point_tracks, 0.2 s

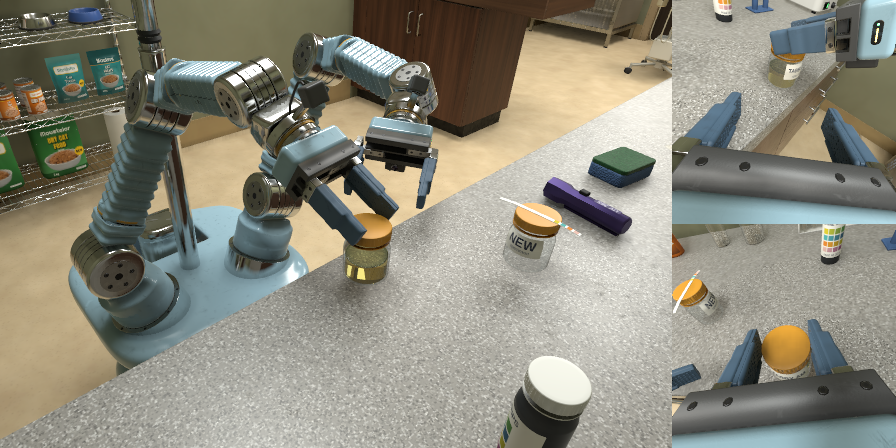R 40 -5 575, 66 73 -19, -65 42 -64, 54. L 70 -49 695, -27 78 -56, -96 -20 19, 94. Camera 1312, 3 -82 -57
0: (303.0, 147.6, 0.598)
1: (387.1, 206.0, 0.598)
2: (349.3, 231.9, 0.551)
10: (400.6, 131.4, 0.762)
11: (345.4, 181.2, 0.706)
12: (423.8, 196.2, 0.684)

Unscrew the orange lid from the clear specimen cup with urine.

0: (303.4, 147.9, 0.598)
1: (385.0, 208.1, 0.595)
2: (352.4, 230.5, 0.554)
10: (403.1, 158.3, 0.716)
11: (339.7, 207.8, 0.658)
12: (423.2, 226.2, 0.628)
